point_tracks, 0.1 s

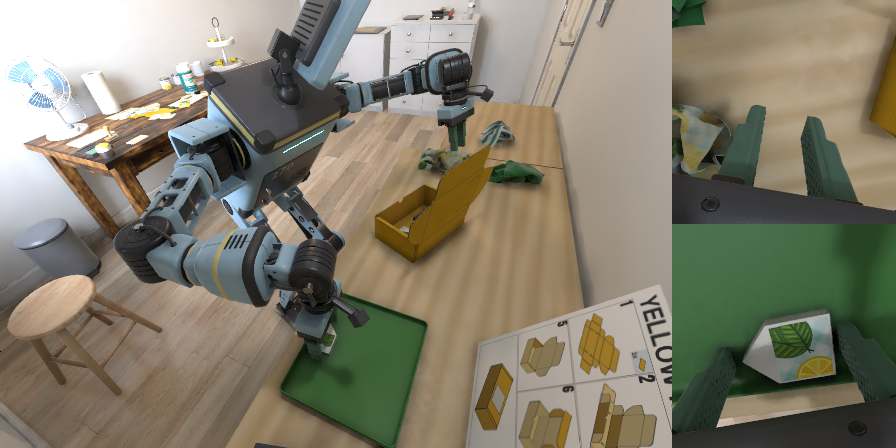R -23 228 621, 6 76 65, -35 63 -70, 77. L 367 -239 909, 25 85 47, -76 47 -45, 28. Base. Camera 594, -7 -75 -66
0: (318.0, 298.8, 0.543)
1: (332.2, 313.9, 0.654)
2: (314.5, 355.4, 0.587)
10: (454.5, 102.4, 0.852)
11: (452.2, 146.5, 0.898)
12: (461.4, 140.8, 0.919)
base: (0.000, 0.000, 0.000)

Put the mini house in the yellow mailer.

0: (318.1, 298.9, 0.543)
1: (328.9, 321.7, 0.640)
2: (318.6, 346.1, 0.601)
10: (454.5, 102.5, 0.852)
11: (452.1, 146.6, 0.898)
12: (461.4, 140.9, 0.919)
